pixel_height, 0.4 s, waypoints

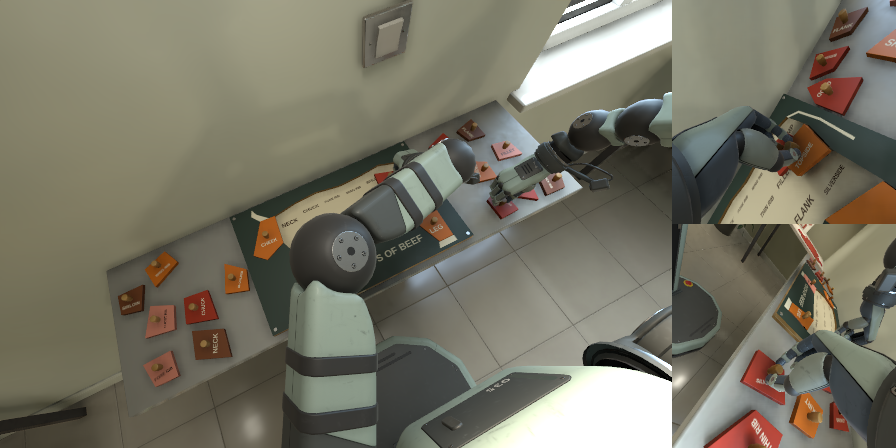R 337 624 333, 0 100 -1, -96 0 -27, 7, tips 13 26 105, 13 54 106, 6 37 62, -9 34 55. L 128 602 382, 1 100 0, 19 -1 -98, 3, tips 13 -28 104, 13 -51 105, 5 -37 60, -8 -34 53. Base. Camera 649, -6 91 42, 100 6 0

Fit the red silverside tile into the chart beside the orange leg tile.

R501200023501500500493t500505499i500495499m500500500r500500500 L407181038500500500498t501499500i500502499m500500500r500500500 B500500500
